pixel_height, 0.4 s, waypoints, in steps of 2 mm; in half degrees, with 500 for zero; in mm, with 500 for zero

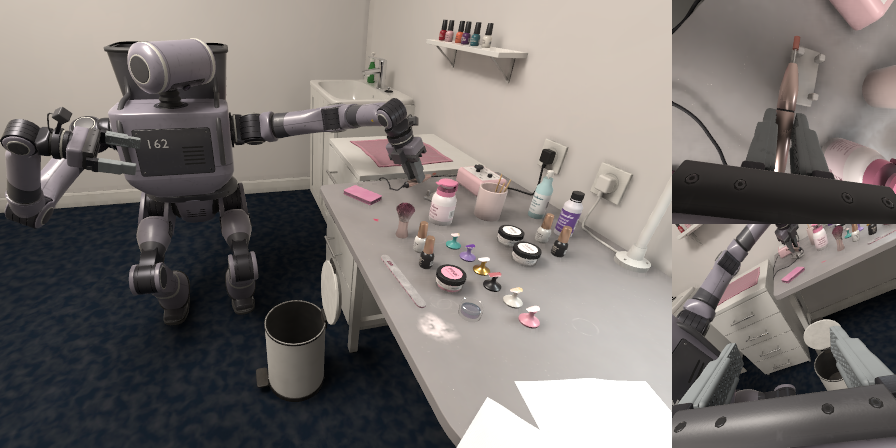R -474 324 851, 90 27 34, 26 28 -93, 94. L 249 415 1001, 46 88 12, 65 -24 -72, 19. Camera 1229, 2 50 86, 100 -4 0

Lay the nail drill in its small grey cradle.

R132154453 L425177404500500500481
